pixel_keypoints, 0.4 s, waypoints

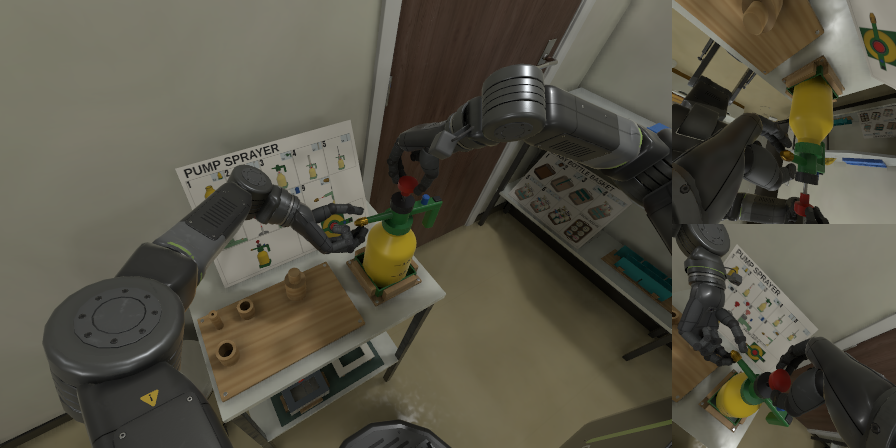R 133 -77 592, -3 64 77, -64 -60 48, 29, tips 15 24 124, 24 68 125, 6 68 125, -10 43 56, -22 42 51. L 44 -5 634, 94 -24 25, -15 -93 -32, 24, tips 15 -28 124, 24 -66 126, 7 -66 125, -10 -40 66, -22 -39 59. Base. Camera 703, 3 -64 -76

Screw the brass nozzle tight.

R587350500578444506564428494t500513497i499493498m501494498r500500500l500500500 L464518503519477510525514493t500501500i500500500m500500500r500500499l500500500 B500500500
